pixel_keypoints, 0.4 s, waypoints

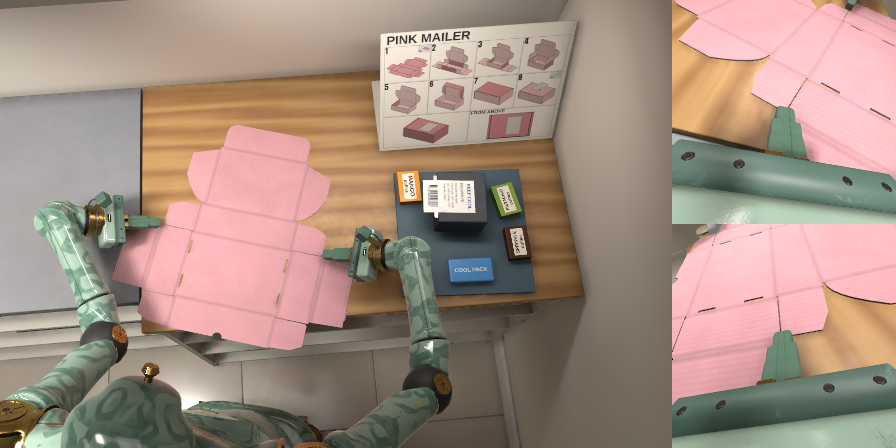R -15 70 1494, -84 2 54, 17 -93 31, 0. L -418 -2 1513, 83 3 55, 16 94 -29, 0. Base. Camera 2306, 1 -31 -95

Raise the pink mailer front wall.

R540542498492551497494538497 L263505495317518494317506494
